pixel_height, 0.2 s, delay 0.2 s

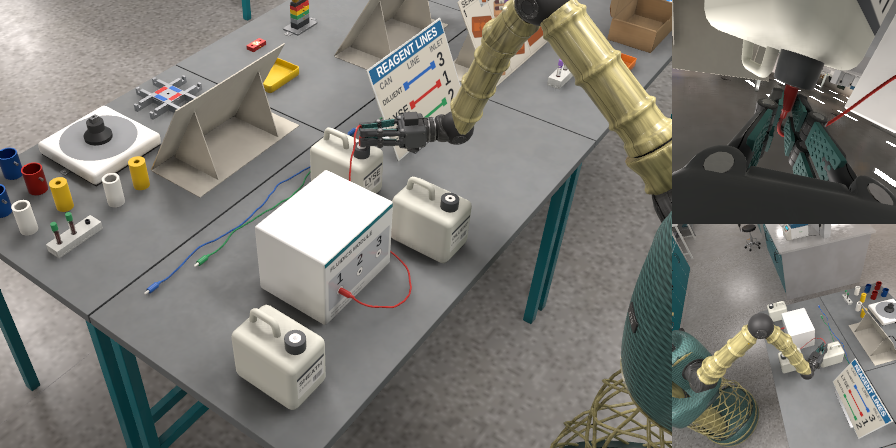R 72 1193 1649, -100 4 -7, 7 1 -100, 13. Base. Camera 1396, 0 67 74, 100 0 0

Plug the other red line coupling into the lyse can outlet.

R365137193499500498487 B500500500
